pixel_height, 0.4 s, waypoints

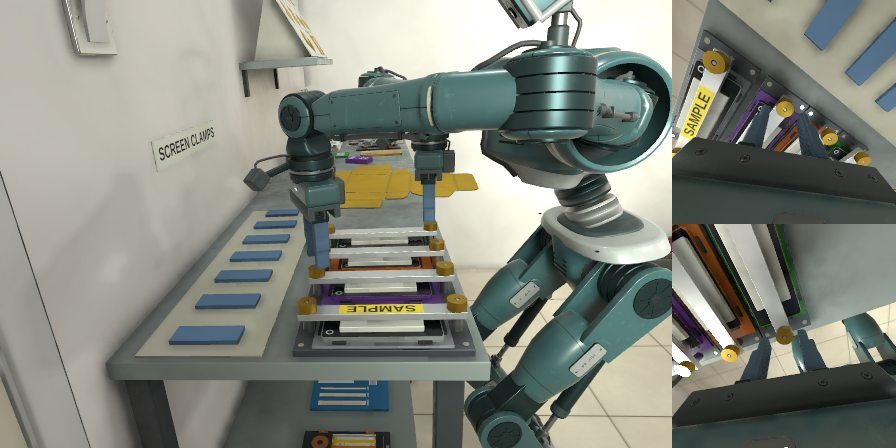R 159 270 795, 1 100 0, 21 0 98, 38. L -46 269 625, -1 100 1, -32 -1 95, 39. Base. Camera 343, -2 34 94, 100 7 0

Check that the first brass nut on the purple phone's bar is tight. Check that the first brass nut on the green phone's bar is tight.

R385202092500507500501 L369239094500469499499 B500500500
